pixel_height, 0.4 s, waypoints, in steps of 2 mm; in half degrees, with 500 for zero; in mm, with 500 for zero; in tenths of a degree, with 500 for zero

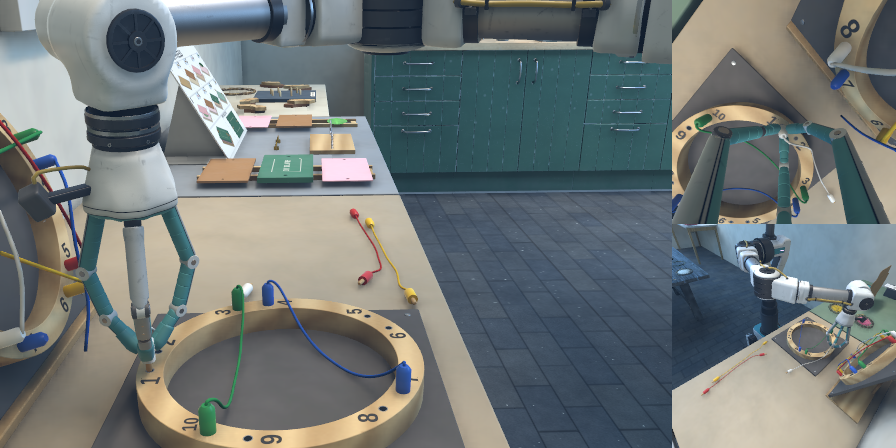R -185 315 567, -3 100 9, -28 -9 95, 9, tips 0 -12 198, 8 4 198, -9 5 198. Base. Camera 1145, 0 32 95, 100 0 0

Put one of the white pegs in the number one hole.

R146350411500500502491t500512496i484490493m516490493 B500500500
